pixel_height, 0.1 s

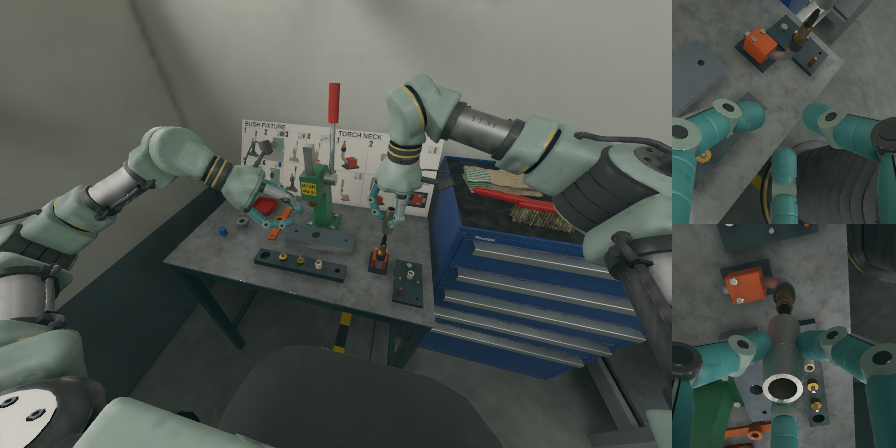R 127 343 399, 0 100 0, -83 0 -56, 20, tips 0 -18 145, 15 9 145, -16 9 145. L -96 320 392, 77 64 9, 59 -64 -49, 29, tips 0 22 147, 20 -11 147, -20 -11 147. Base. Head 14 42. Camera 596, 0 67 74, 100 0 0

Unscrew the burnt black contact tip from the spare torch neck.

R397214260504500500485t500518490i477486484m525487484 L299211275506507507501t500500500i500500500m500500500 B500500500
